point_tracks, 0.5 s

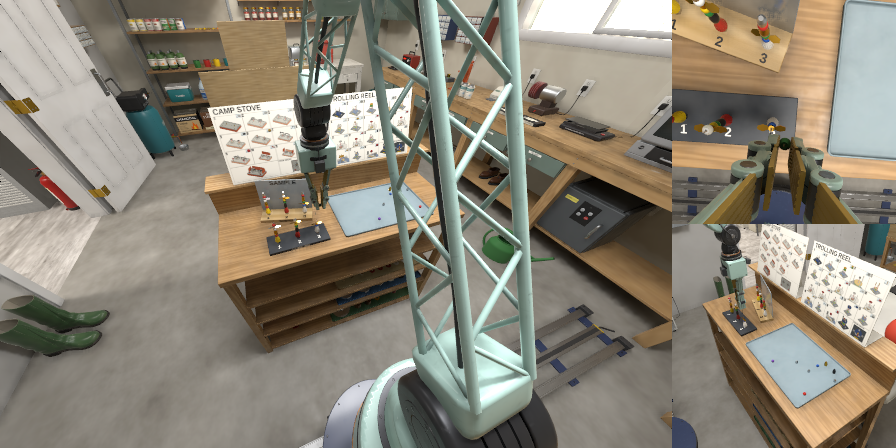R -62 -82 867, 1 71 71, 96 -21 19, 12. Camera 1582, 0 -71 -70
0: (316.6, 175.1, 0.782)
1: (314.8, 202.5, 0.864)
2: (323.0, 200.9, 0.870)

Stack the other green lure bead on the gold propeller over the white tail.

0: (312.5, 180.6, 0.791)
1: (311.2, 207.5, 0.871)
2: (318.3, 205.8, 0.878)
